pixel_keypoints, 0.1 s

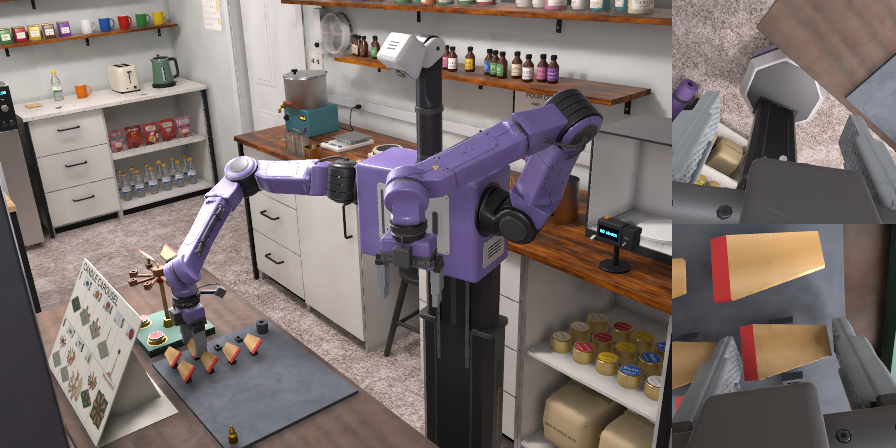R -365 312 1783, 7 92 38, -58 -27 77, 72. L 141 134 1313, 7 92 38, -91 -10 40, 94. Base. Camera 987, -7 -92 -38

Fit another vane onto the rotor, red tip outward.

R352617500364687504353670496 L571517500 B500500500
